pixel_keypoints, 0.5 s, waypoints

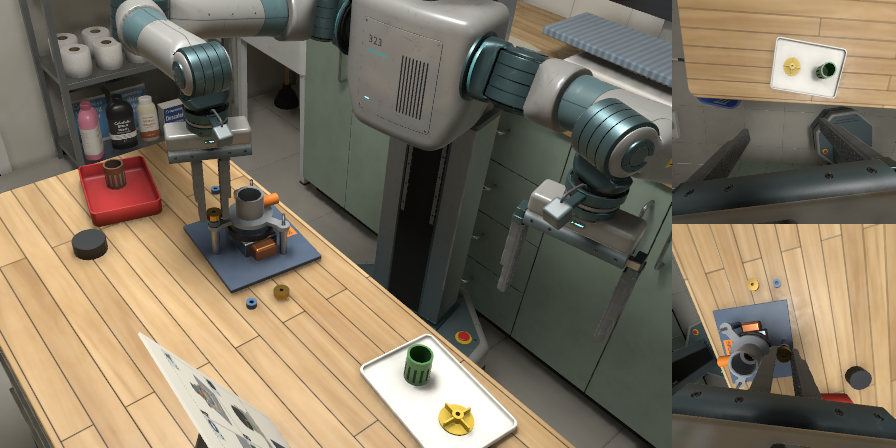R -207 -21 1103, -6 78 62, -96 14 -26, 26. L 291 108 876, -6 78 62, -78 -43 47, 128. Camera 777, 5 -79 -62

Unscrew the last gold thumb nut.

R373390499395476501359483497 L739516500
